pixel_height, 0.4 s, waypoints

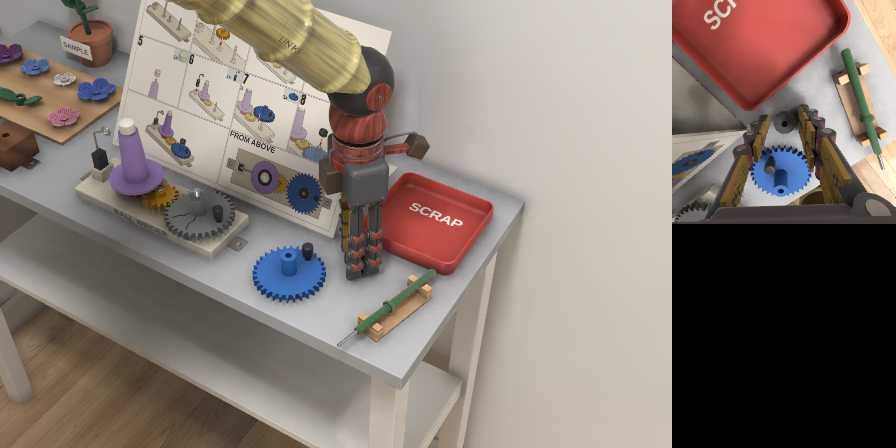R 27 850 863, 0 100 0, 35 0 -94, 41. Base. Camera 873, 0 68 73, 100 0 0

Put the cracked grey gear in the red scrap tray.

R346216084500511500497 B500500500
